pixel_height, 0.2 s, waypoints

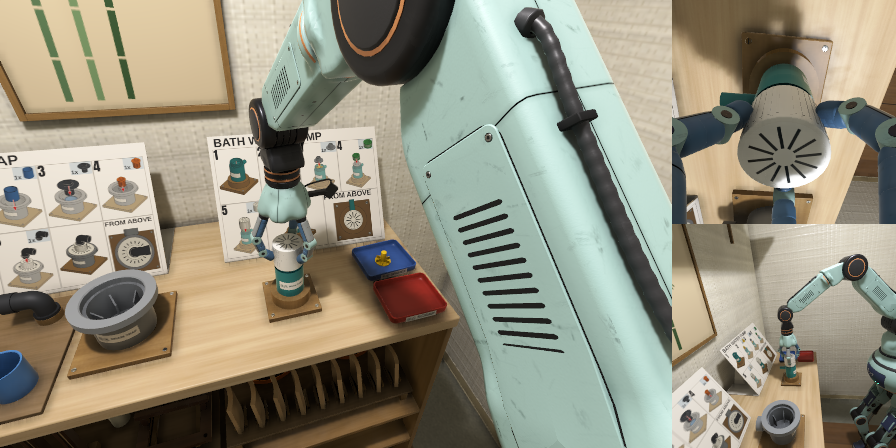R -82 414 509, 1 100 0, -13 0 -99, 51, tips 0 -33 146, 29 17 146, -30 17 146. Base. Camera 550, 2 57 82, 100 -3 0

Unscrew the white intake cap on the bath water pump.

R287248137500465500485t500533484i462476475m540478474 B500500500
